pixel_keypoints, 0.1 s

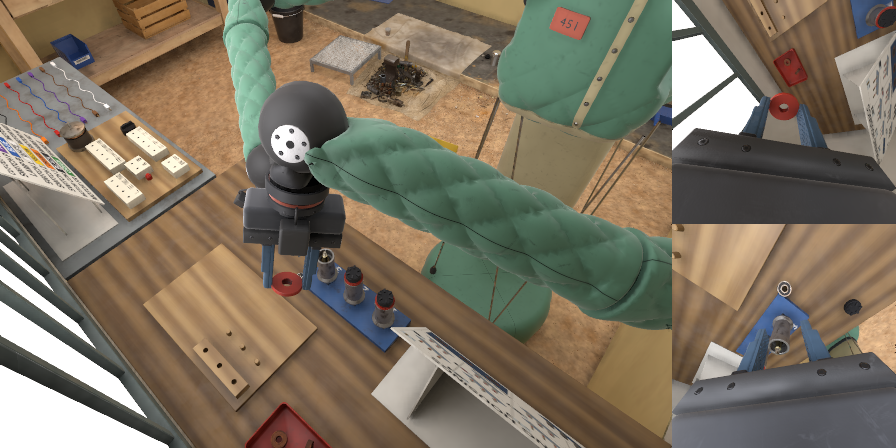R -85 36 902, 17 68 71, -13 -70 70, 46. L -62 69 528, -15 79 60, 99 7 15, 39. Base. Camera 888, -5 -61 -79

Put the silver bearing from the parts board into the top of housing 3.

R433471540449547527457515526 L459465499460580494443578505 B500500500
